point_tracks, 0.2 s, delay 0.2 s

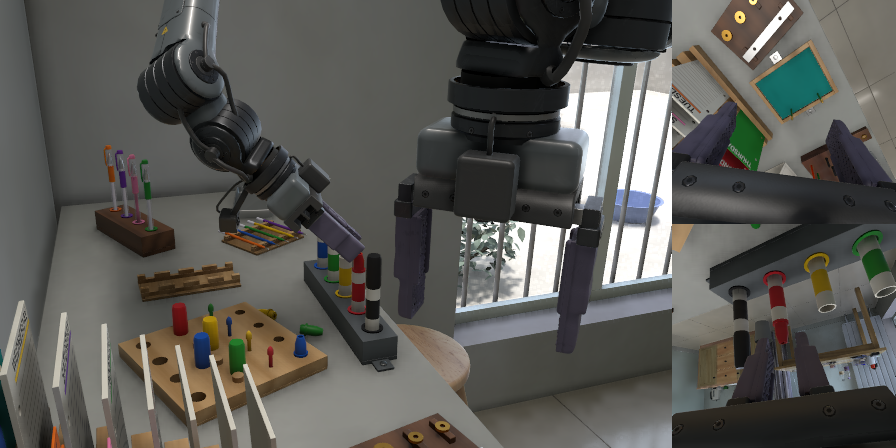R 17 25 843, 71 64 29, -8 -34 94, 25. L 101 58 437, -1 94 34, 90 15 -40, 94. Base. Camera 442, 1 -94 -34
0: (279.5, 182.0, 0.808)
1: (350.0, 249.4, 0.822)
2: (346.5, 236.4, 0.864)
10: (502.4, 132.0, 0.396)
11: (575.0, 327.7, 0.414)
12: (404.9, 292.5, 0.459)
base: (0.000, 0.000, 0.000)

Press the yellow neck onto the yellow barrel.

0: (277.5, 166.7, 0.799)
1: (336.8, 247.4, 0.818)
2: (324.0, 229.2, 0.879)
10: (502.8, 132.3, 0.395)
11: (575.6, 328.0, 0.413)
12: (405.3, 292.9, 0.459)
